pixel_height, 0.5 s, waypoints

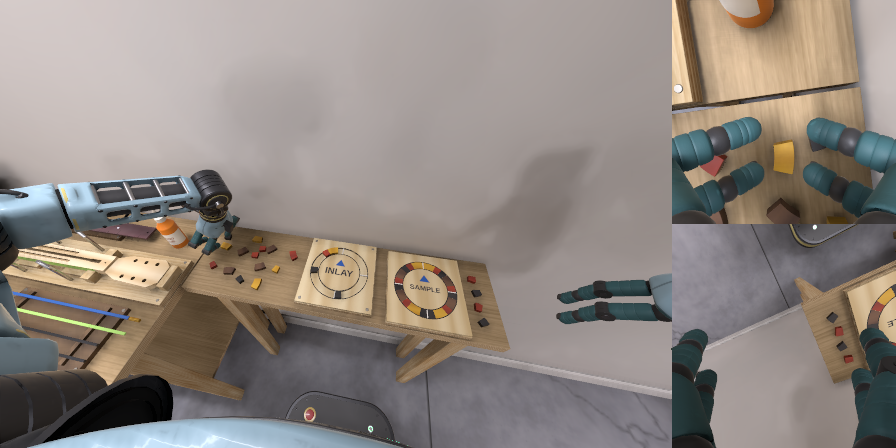R 408 339 95, 0 100 0, -82 0 57, 112, tips 19 -66 131, 19 66 131, -19 66 131, -19 -66 131. L -347 516 400, -35 93 12, 33 0 94, 28, tips 19 22 109, 19 -22 109, -19 -22 109, -19 22 109. Base. Camera 547, 0 75 66, 100 0 0

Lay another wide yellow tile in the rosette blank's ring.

R624332208500500500500t500500500i500500500m500500500r500500500 L218241015500500500490t500495500i500505500m500505500r500495500 B500500500
